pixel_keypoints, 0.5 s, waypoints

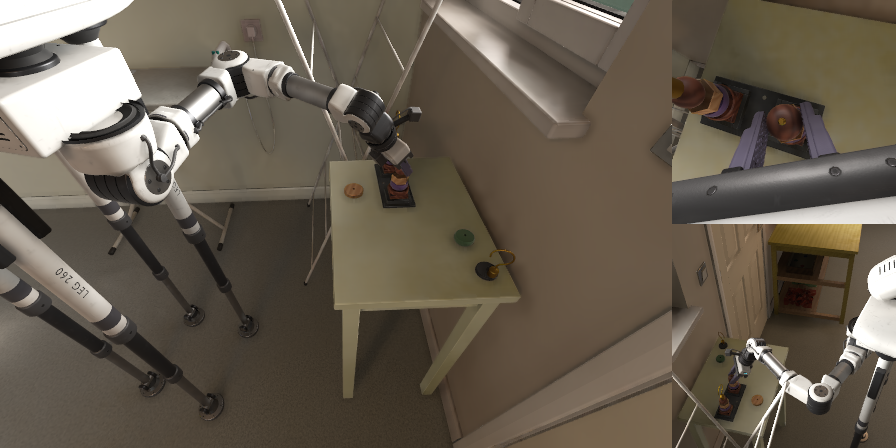R 172 -149 788, 51 35 79, 50 62 -60, 35. Base. Camera 580, -2 -69 -73

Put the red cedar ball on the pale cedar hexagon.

R547378504556405511573426497 B500500500
